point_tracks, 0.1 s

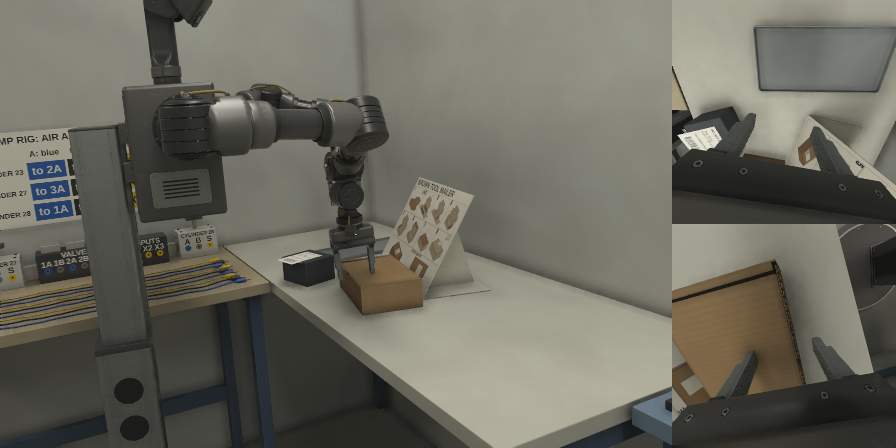R 53 127 1582, 13 97 22, -97 17 -18, 76. L 33 -76 1982, 8 99 14, 97 -11 20, 76. Base. Camera 540, -7 -98 -21
0: (349.6, 227.0, 1.556)
1: (372.6, 267.7, 1.591)
2: (337.6, 274.3, 1.574)
10: (342.0, 163.5, 1.965)
11: (358.9, 198.4, 1.991)
12: (330.7, 201.3, 1.973)
base: (0.000, 0.000, 0.000)

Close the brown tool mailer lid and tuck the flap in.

0: (349.6, 223.7, 1.554)
1: (372.3, 264.6, 1.589)
2: (337.3, 271.0, 1.572)
10: (341.9, 163.6, 1.965)
11: (358.8, 198.4, 1.991)
12: (330.6, 201.4, 1.973)
